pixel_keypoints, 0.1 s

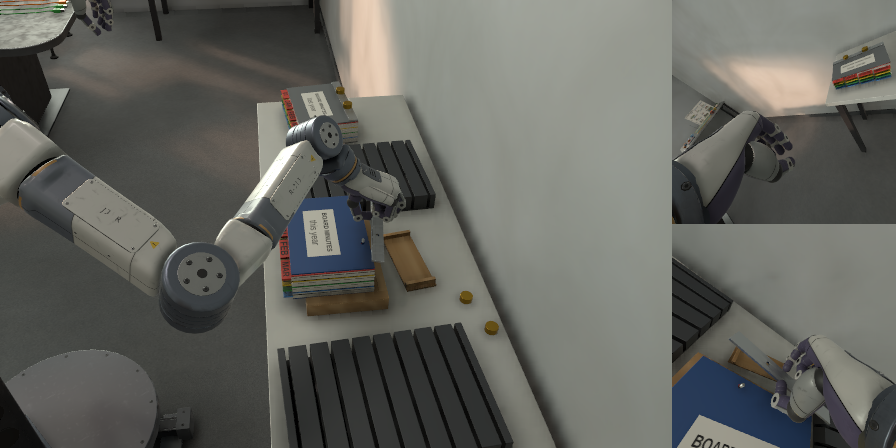R 78 -6 1077, 5 77 64, 99 -10 4, 7, tips 19 31 106, 18 61 109, 6 45 63, -10 42 56, -22 42 51. L -547 -459 1346, 11 66 74, -67 60 -44, 10, tips 15 -35 124, 21 -59 126, 4 -60 125, -12 -60 121, -28 -62 109. Base. Camera 818, 0 -76 -65

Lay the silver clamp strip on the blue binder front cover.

R530412506525490508536489508t499504497i502490495m500500501r500500500l501499501 L244137500260211499273200501t500500500i500500500m500500500r500500500l500500500 B500500500
